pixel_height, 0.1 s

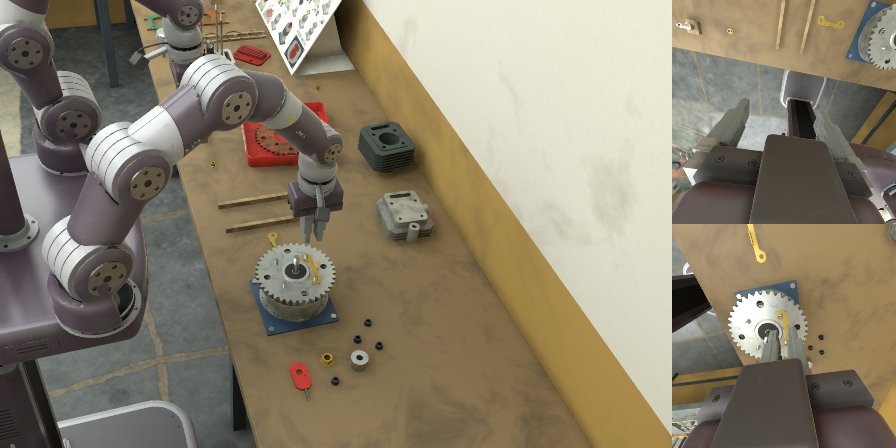R 41 1033 1048, 0 100 0, 95 0 32, 14. L -214 888 1224, 0 100 1, 32 1 -95, 94. Base. Camera 1199, 6 69 72, 100 -9 0

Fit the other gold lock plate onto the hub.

R297213171500500501508 L188109311 B500500500
